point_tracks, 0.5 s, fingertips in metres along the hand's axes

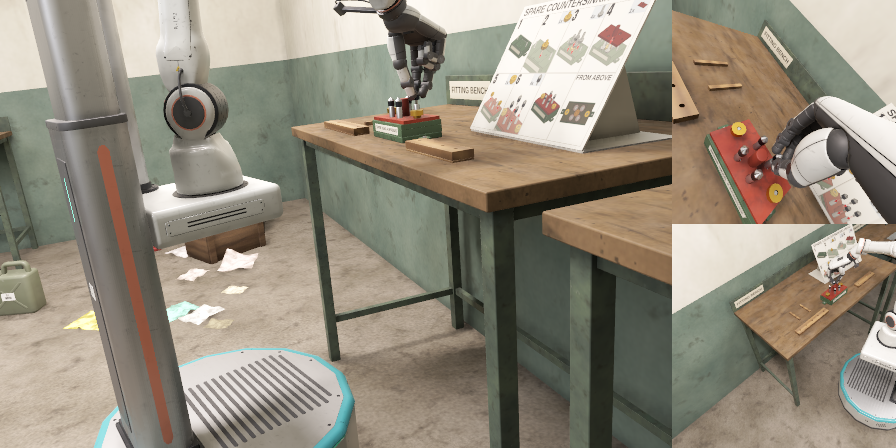R 186 -314 1328, 16 94 31, 66 -33 67, 5, tips 22 52 177, 34 79 178, 9 76 178, -14 61 80, -31 60 72. Base. Camera 1058, -11 -95 -28
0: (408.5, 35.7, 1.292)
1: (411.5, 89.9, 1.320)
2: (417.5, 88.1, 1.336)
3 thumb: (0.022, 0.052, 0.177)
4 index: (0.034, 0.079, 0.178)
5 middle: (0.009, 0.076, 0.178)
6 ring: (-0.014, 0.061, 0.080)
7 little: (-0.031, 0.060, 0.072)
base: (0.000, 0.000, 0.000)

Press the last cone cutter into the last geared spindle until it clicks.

0: (408.8, 37.3, 1.293)
1: (412.4, 91.2, 1.322)
2: (417.3, 89.8, 1.336)
3 thumb: (0.021, 0.061, 0.174)
4 index: (0.033, 0.075, 0.177)
5 middle: (0.008, 0.072, 0.176)
6 ring: (-0.014, 0.060, 0.080)
